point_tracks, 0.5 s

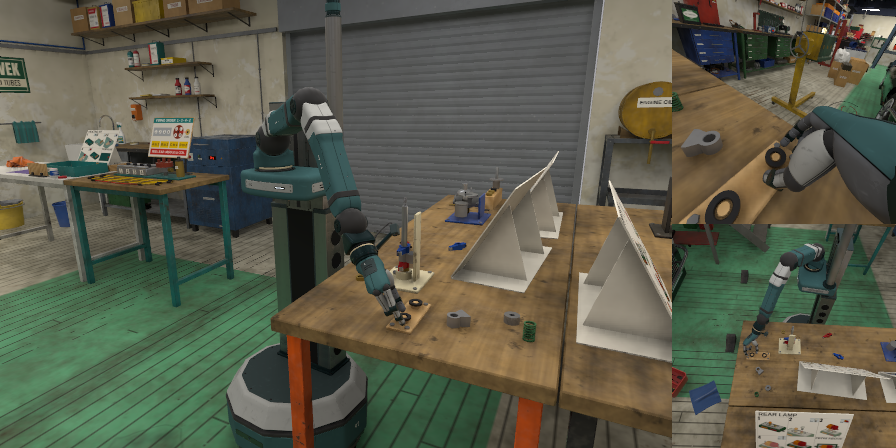R 141 194 967, 54 83 14, -16 27 -95, 28, tips 15 17 124, 15 76 126, 6 44 74. Base. Camera 471, -2 -97 -26
0: (370.6, 267.1, 0.950)
1: (399.9, 307.0, 0.990)
2: (399.4, 317.0, 0.945)
3: (0.015, 0.017, 0.124)
4: (0.015, 0.076, 0.126)
5: (0.006, 0.044, 0.074)
base: (0.000, 0.000, 0.000)

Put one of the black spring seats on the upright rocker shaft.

0: (371.8, 268.8, 0.951)
1: (401.1, 309.5, 0.986)
2: (400.7, 317.8, 0.949)
3: (0.015, 0.023, 0.124)
4: (0.015, 0.070, 0.126)
5: (0.006, 0.044, 0.073)
